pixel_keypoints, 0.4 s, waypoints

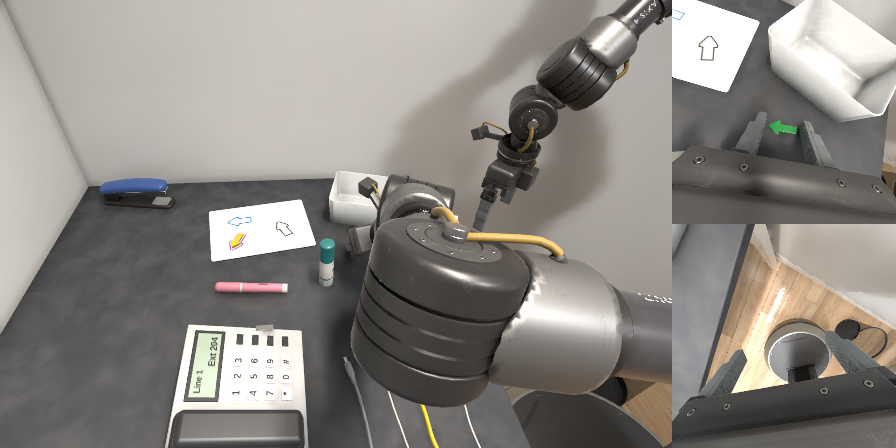R 316 -28 785, -4 75 66, 68 -46 57, 110. L 55 36 761, -25 16 96, 94 -19 28, 48. Camera 545, 4 -75 -66

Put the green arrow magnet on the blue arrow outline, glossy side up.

R676401500 L549515501533525494520528509
